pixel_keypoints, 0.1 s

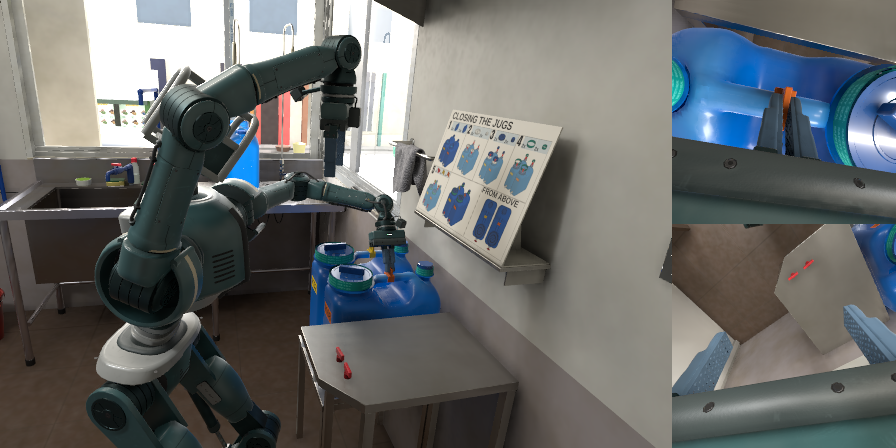R -3 -118 872, -5 95 32, 14 -31 94, 110. L 173 142 1398, 7 98 -16, -97 3 -26, 5. Base. Camera 1482, 6 -95 -32

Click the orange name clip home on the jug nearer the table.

R501318500 L550510500551565501555564499 B500500500
